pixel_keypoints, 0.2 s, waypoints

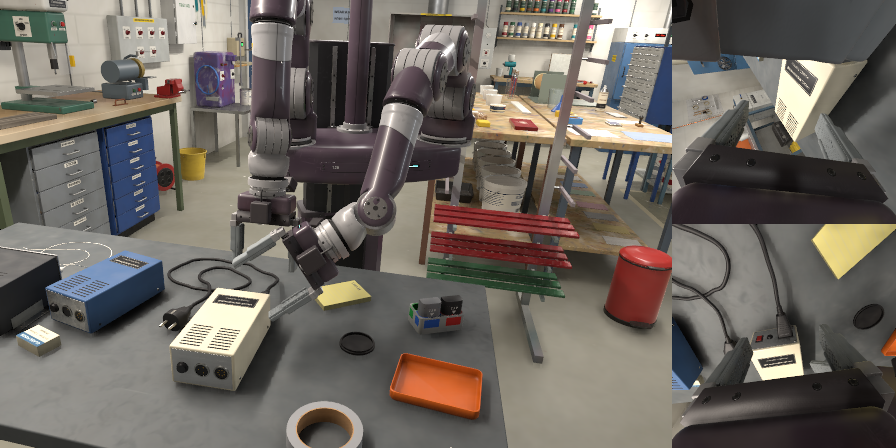R -129 67 888, -7 97 21, 98 10 -15, 94. L -124 101 783, -85 53 -3, 51 83 21, 94. Base. Camera 505, 4 -93 -37

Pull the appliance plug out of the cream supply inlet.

R431461500 L485533501 B500500500
